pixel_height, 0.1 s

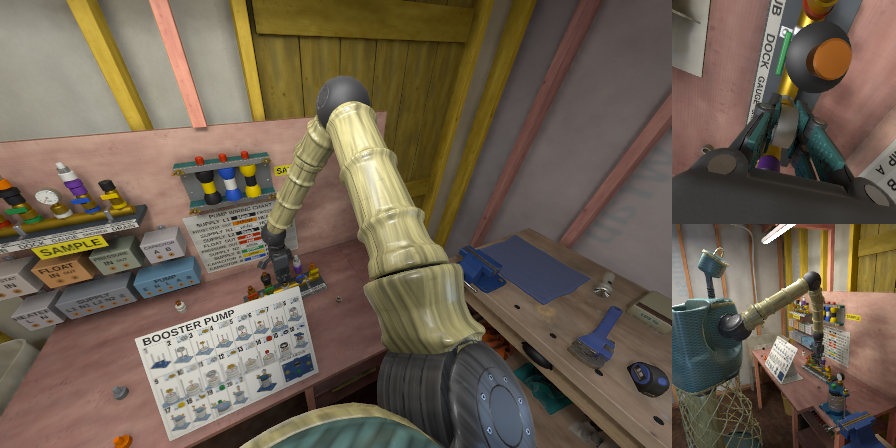R -218 717 625, 1 100 0, -49 1 87, 19. Base. Head -49 35. Camera 822, 0 58 81, 100 0 0

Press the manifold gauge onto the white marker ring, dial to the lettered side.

R283279091500500500482 B500500500 E500500
